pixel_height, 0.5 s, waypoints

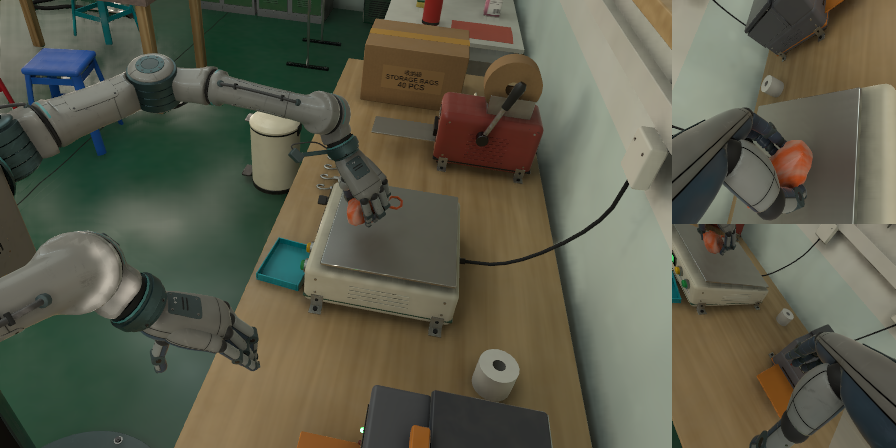R -133 578 412, 0 100 0, 96 0 27, 93, tips 15 -10 122, 21 103 119, 4 105 123, -13 105 119, -28 101 98. L 96 677 848, 18 96 23, -60 -8 79, 43, tips 16 -16 122, 21 -75 123, 4 -74 122, -12 -71 119, -28 -72 107. Camera 845, 4 64 77, 100 -6 0

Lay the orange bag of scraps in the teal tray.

R206354267 L344204181501542498483t499484497i500514499m500509499r500502500l500503500
